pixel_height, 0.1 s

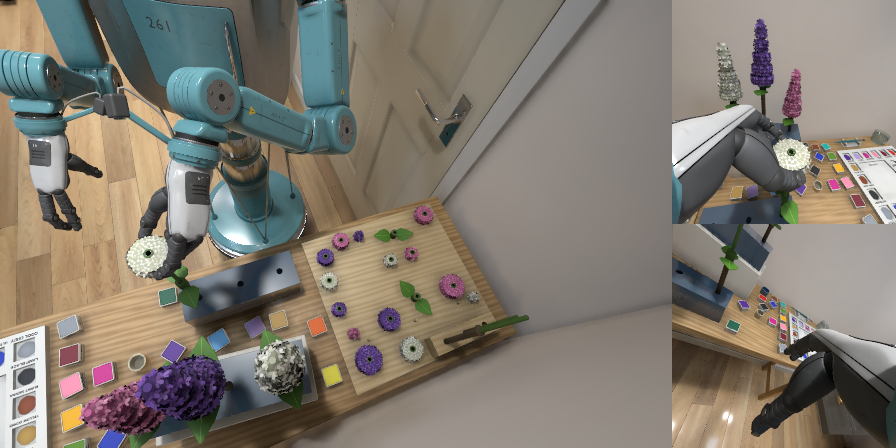R -432 590 324, 0 100 0, -6 0 -100, 96, tips 15 -12 123, 21 106 124, 4 106 125. L -209 442 163, -60 71 -36, -52 0 85, 32, tips 15 -14 124, 15 -78 125, 6 -44 63. Base. Camera 761, 9 89 44, 100 -10 0

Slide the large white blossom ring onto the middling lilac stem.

R084197172 L156254309500500500485t501487498i501513498m500500500 B500500500
